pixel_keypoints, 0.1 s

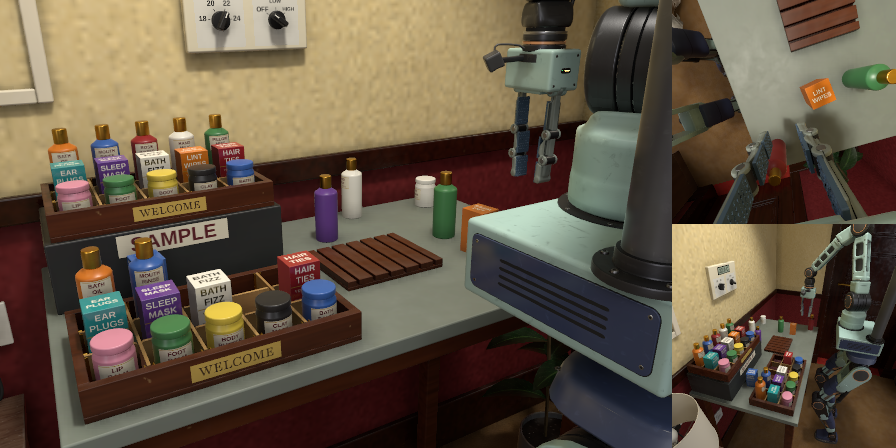R 317 -95 913, 1 94 33, -44 -29 85, 38. Base. Camera 1192, -2 -94 -33

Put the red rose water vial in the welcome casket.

R738298502746415504714405500 B500500500
